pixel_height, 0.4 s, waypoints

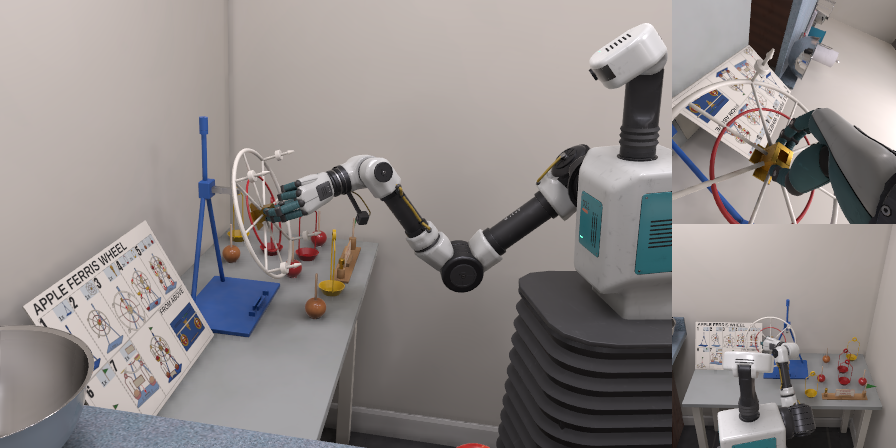R -118 445 1315, -93 33 16, -17 -1 -99, 24, tips 16 29 124, 23 67 125, 7 67 125, -10 43 56, -22 41 51. Base. Camera 738, 1 34 94, 100 -4 0

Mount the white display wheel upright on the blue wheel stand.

R271210293500500500485t502533486i498482494m499483493r500500500l501500500 B494500458
